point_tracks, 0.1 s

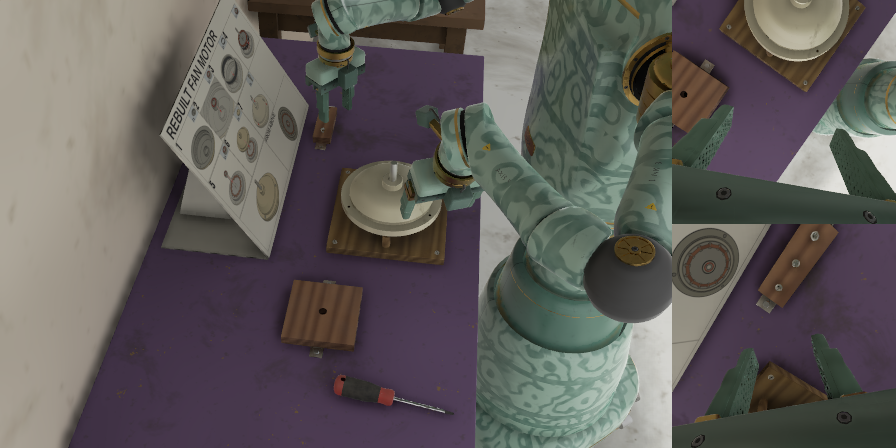R -1 -225 1554, 0 69 72, 75 -48 46, 50. L 155 -30 1207, -9 39 92, 97 -19 17, 90. Base. Camera 1090, 0 -68 -73
0: (334.7, 56.5, 1.468)
1: (321.0, 115.5, 1.538)
2: (348.0, 100.8, 1.570)
10: (454.1, 167.1, 1.097)
11: (470.5, 196.7, 1.216)
12: (402.0, 209.9, 1.197)
base: (0.000, 0.000, 0.000)

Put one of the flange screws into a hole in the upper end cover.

0: (328.7, 65.5, 1.509)
1: (315.6, 122.6, 1.580)
2: (341.2, 107.5, 1.613)
10: (453.9, 167.3, 1.097)
11: (470.4, 196.9, 1.216)
12: (401.8, 210.2, 1.197)
